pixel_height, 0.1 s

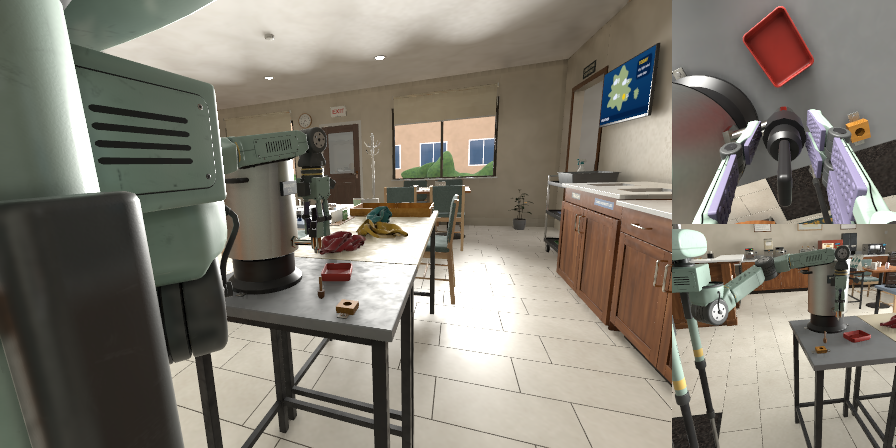R -67 168 861, 0 100 0, 74 0 -67, 49. Base. Camera 338, -1 18 98, 100 5 0

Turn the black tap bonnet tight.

R315228170500444500500 B500500500
